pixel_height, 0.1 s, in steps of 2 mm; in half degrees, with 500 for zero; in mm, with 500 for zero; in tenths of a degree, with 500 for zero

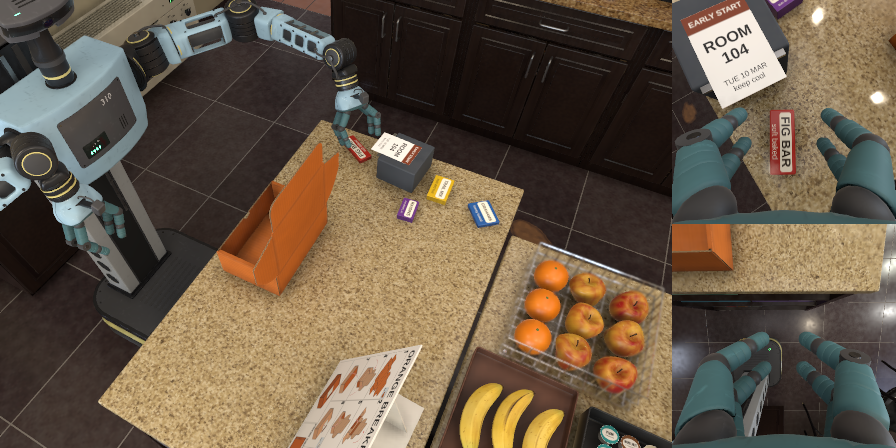R -479 825 584, 23 97 -12, -46 0 -89, 30, tips 19 -23 131, 19 23 131, -19 22 131, -19 -23 131. L 54 942 1005, 24 86 -44, -87 -1 -49, 76, tips 19 46 131, 19 -46 131, -19 -46 131, -19 46 131. Base. Camera 1883, -1 80 60, 100 1 0

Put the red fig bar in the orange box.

R103238529501501502501i500500500m500501500r500500499 L359136469501501500501t500501500i500500500m500499500r500500500 B500500500
